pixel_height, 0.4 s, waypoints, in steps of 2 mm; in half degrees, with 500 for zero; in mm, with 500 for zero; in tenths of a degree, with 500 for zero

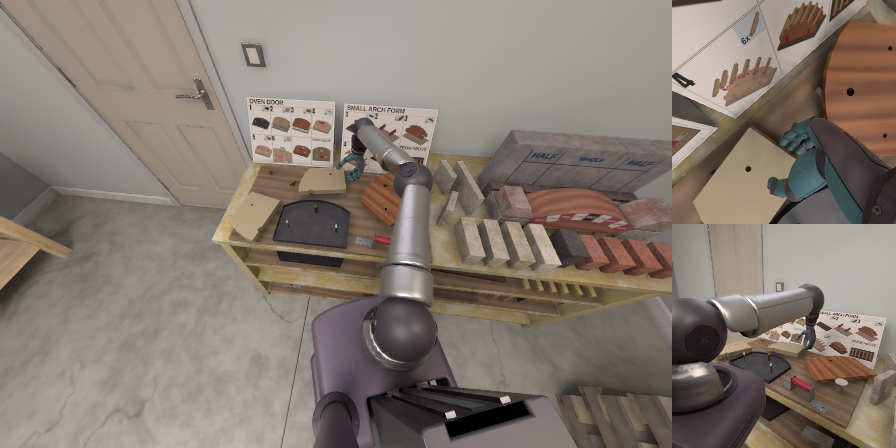R 38 711 770, -70 72 0, 71 70 9, 51, tips 15 14 124, 21 80 126, 4 80 125, -12 80 122, -27 82 109. Base. Camera 1586, 0 83 56, 100 0 0

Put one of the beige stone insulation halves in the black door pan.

R341178413499499499500t500500500r500500500
